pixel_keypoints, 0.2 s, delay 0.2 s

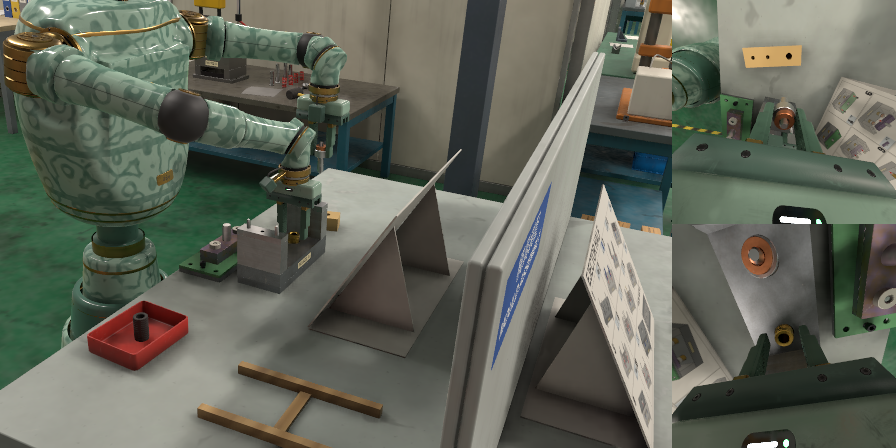R -94 16 1467, -5 91 40, -91 -20 36, 42. L -34 -168 1525, -6 91 41, 91 21 -35, 29. Base. Camera 687, 5 -91 -41

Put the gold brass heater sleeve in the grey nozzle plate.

R434404472451489474417477479 L485308491489387493476384489 B500500500
